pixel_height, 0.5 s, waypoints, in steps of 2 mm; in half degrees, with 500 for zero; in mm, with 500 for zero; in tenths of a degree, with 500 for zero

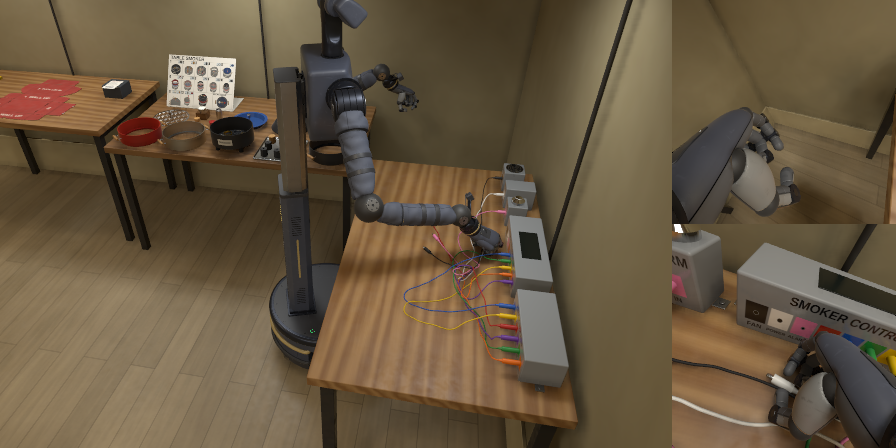R 519 1182 1422, 10 94 33, 95 0 -31, 8, tips 18 30 106, 18 63 108, 6 43 74, -10 40 66, -22 40 59. L 319 1007 2174, 18 94 -29, -84 0 -55, 12, tips 17 -27 107, 17 -66 108, 6 -44 74, -10 -40 66, -21 -39 60. Base. Camera 2032, -1 60 80, 100 1 0

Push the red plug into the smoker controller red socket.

R484248423500500500499t500500500i500500500m500499500r500500500l500500500 L408111512500500501501i499499500m500500500r500500500l500500500 B500500500
